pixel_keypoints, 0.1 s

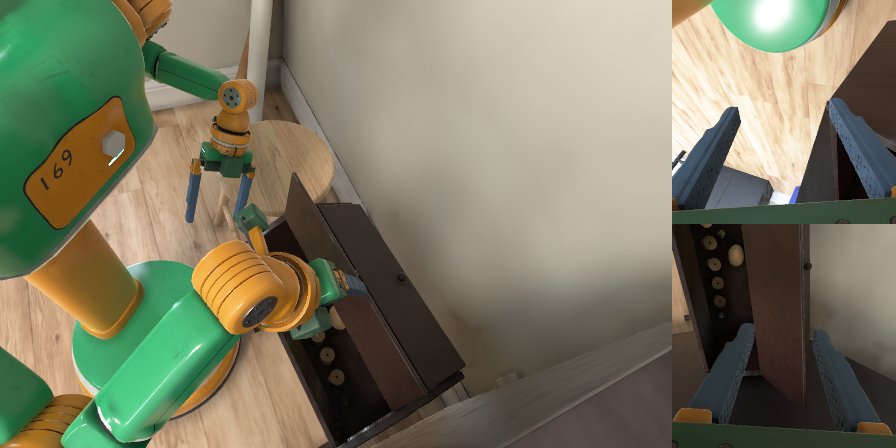R 1 95 518, 32 21 92, 87 -45 -20, 52. L -229 -16 773, -30 85 43, 81 -2 59, 80. Camera 1245, 12 -52 -85

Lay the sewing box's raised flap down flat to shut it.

R476587548488631527534590537 L390398500403485498354486502
